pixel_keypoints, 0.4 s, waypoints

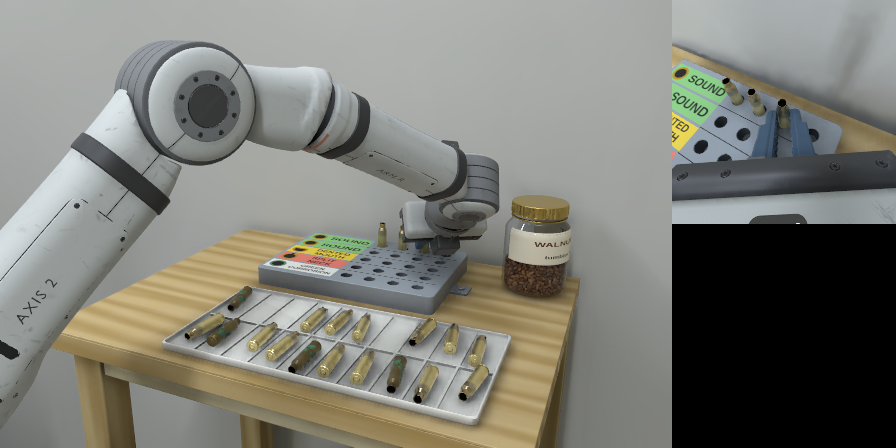R 141 26 970, -9 31 95, 99 -4 11, 12. Camera 355, 0 -96 -29

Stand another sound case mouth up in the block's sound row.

R609489501574527500604525502
